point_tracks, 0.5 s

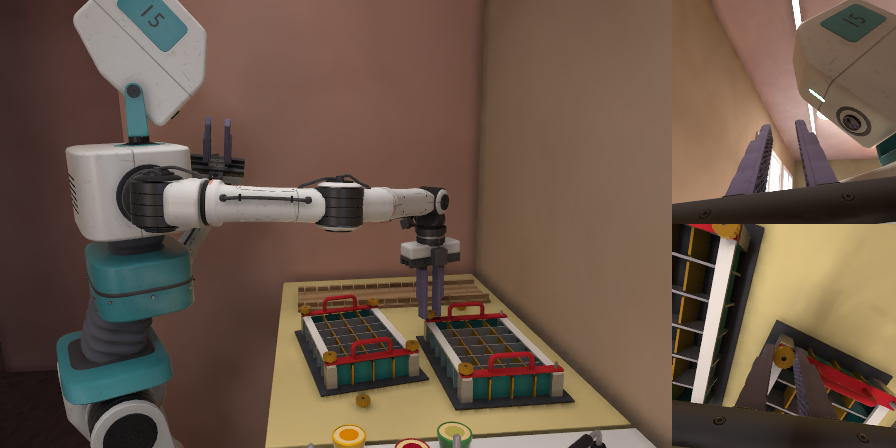R 216 201 1175, 3 98 21, 92 -11 37, 25. L -261 -217 1126, 19 -60 -78, -98 -7 -18, 30. Base. Camera 1347, -3 -98 -21
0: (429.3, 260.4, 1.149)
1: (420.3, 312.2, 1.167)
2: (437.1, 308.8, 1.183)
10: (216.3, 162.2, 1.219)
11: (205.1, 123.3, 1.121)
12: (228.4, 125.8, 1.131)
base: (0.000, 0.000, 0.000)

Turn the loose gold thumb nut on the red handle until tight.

0: (430.0, 260.5, 1.149)
1: (422.2, 309.0, 1.185)
2: (436.0, 312.4, 1.163)
10: (216.3, 162.2, 1.219)
11: (205.1, 123.2, 1.121)
12: (228.4, 125.7, 1.130)
